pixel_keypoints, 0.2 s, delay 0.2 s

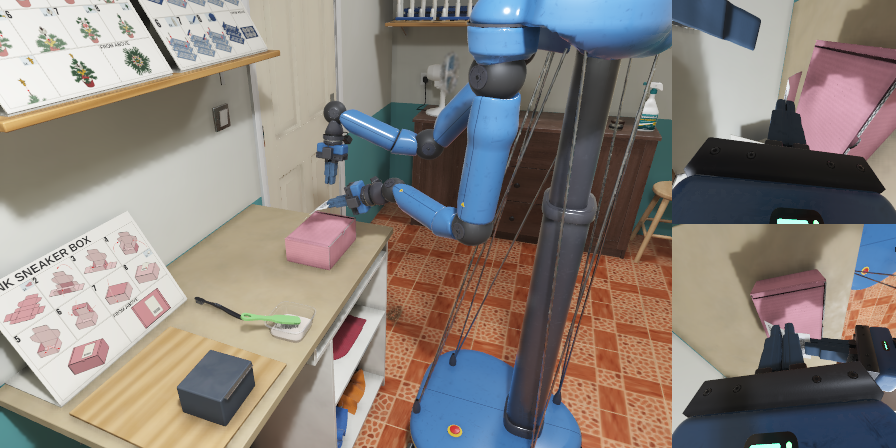R -19 -148 1580, -7 95 30, 91 19 -37, 6. L -13 -68 1522, -84 15 52, 34 89 30, 0. Base. Camera 807, -3 -89 -46

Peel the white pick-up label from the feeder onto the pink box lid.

R496380500488432501498435499 L527457499495469498494465500
